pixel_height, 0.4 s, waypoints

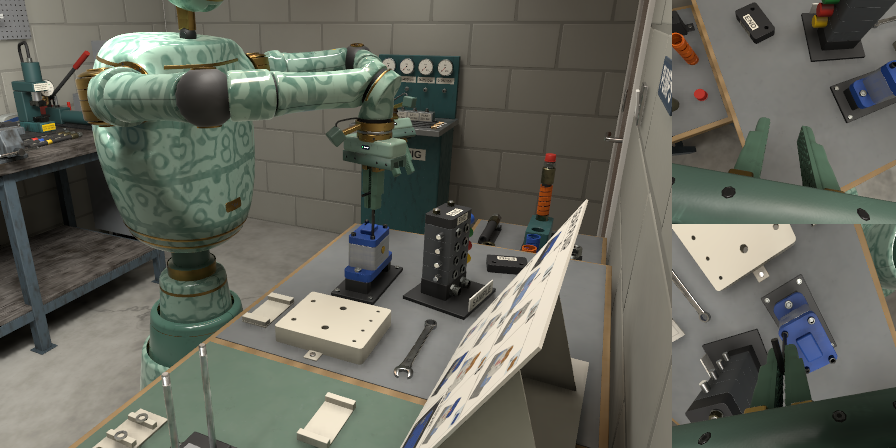R 67 317 952, 0 100 -1, -73 0 68, 5. L 156 330 1227, 30 82 -49, -85 0 -52, 30. Base. Camera 506, 0 35 93, 100 0 0

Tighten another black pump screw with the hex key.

R371200189500605500495 L402169176 B500500500
